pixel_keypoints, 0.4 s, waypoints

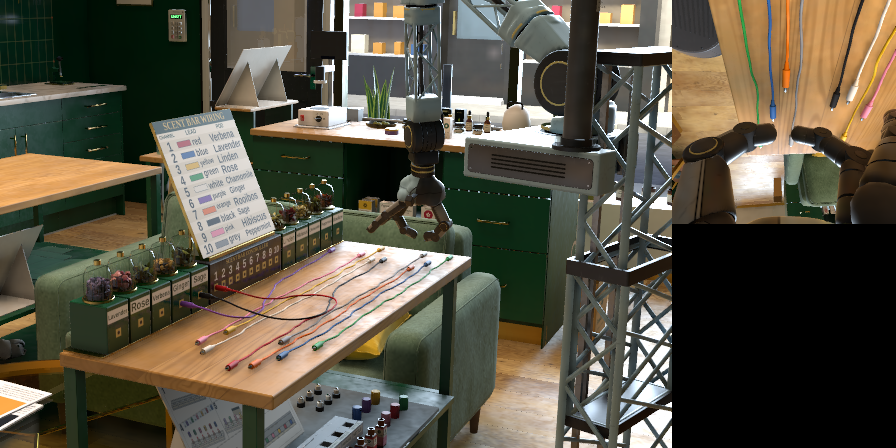R 216 35 2641, 0 91 41, -89 -19 41, 17, tips 0 -21 158, 30 125 157, 0 19 160, -30 123 158. Base. Camera 1569, 2 -98 -22

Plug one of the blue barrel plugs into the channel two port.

R587457503591523504581520503t500500500i500500501m500500500r500502499 B500500500
